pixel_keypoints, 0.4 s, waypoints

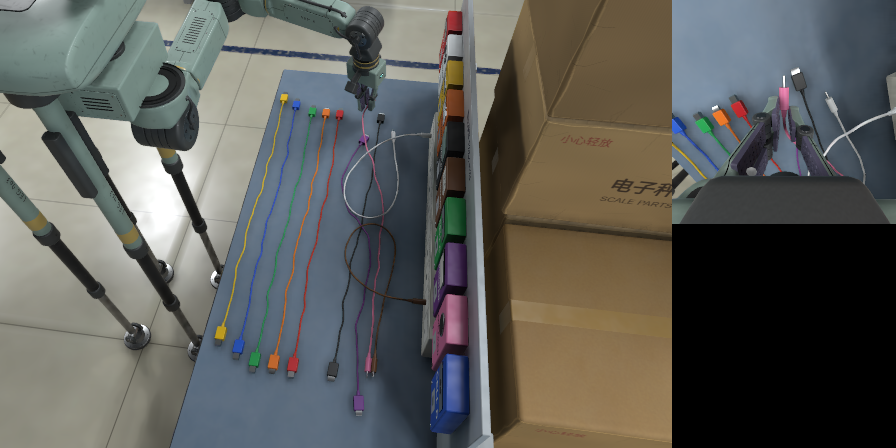R 85 -323 1306, 8 46 89, 85 44 -30, 11. Base. Camera 975, 0 -57 -82

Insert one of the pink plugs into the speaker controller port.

R504283458508332459511338458 B500500500
